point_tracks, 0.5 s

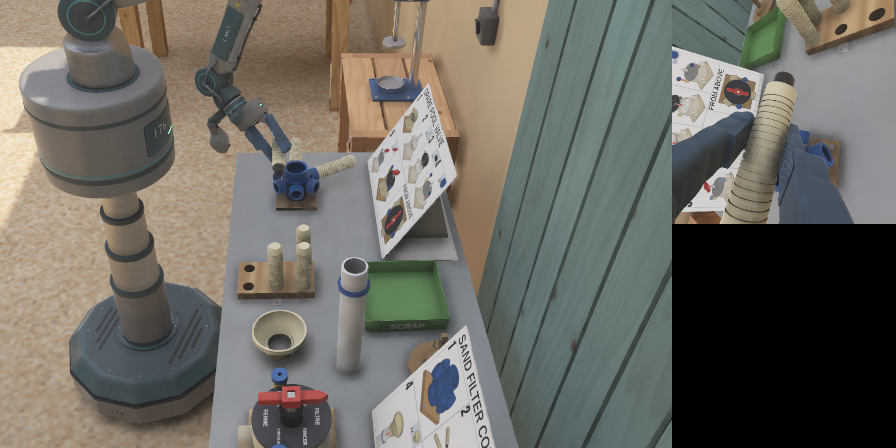R -154 -170 1761, 61 78 10, -70 48 52, 32. Base. Camera 1192, 3 -76 -65
0: (245.3, 118.9, 1.748)
1: (281.4, 150.9, 1.747)
2: (268.1, 161.7, 1.774)
base: (0.000, 0.000, 0.000)

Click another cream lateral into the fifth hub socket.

0: (242.9, 111.2, 1.777)
1: (274.5, 146.1, 1.795)
2: (268.5, 150.7, 1.798)
